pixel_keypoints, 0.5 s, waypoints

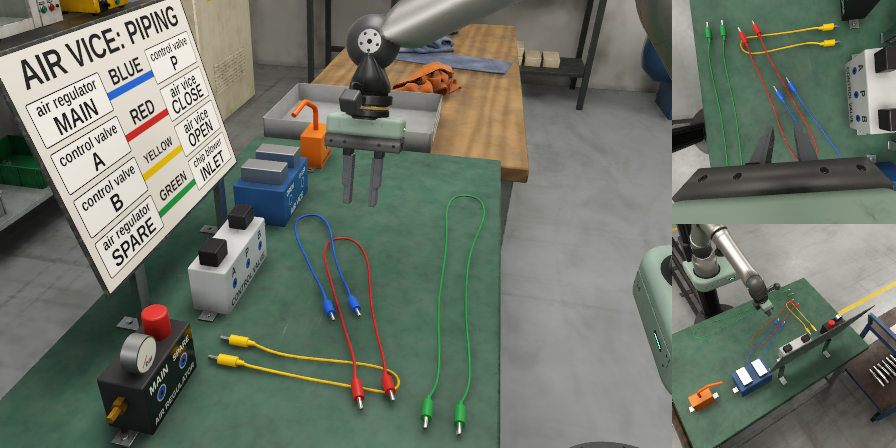R 37 -42 882, -7 97 25, -97 -13 22, 28. Camera 567, 1 -86 -50

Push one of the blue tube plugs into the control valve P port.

R483445502505560500474567477
